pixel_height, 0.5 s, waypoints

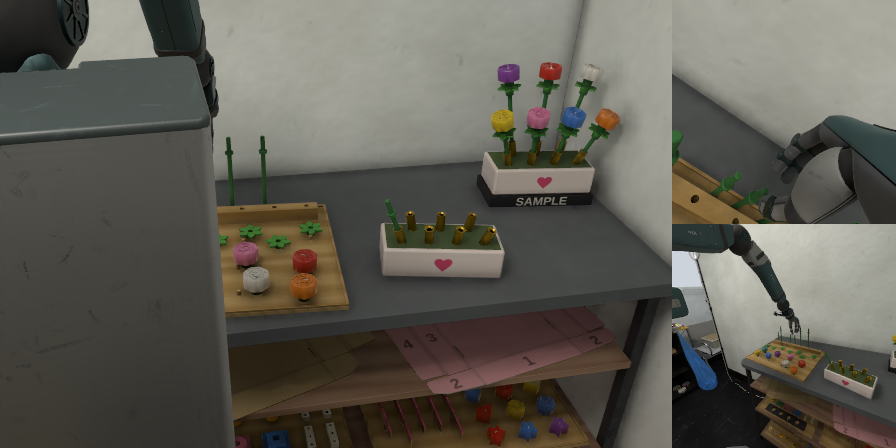R -230 540 1126, 0 100 0, 0 0 100, 24, tips 15 27 124, 24 67 125, 7 66 125. Base. Camera 669, 1 51 86, 100 -2 0

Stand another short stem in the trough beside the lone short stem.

R204186072t500500500i500500500m500500500 B500500500
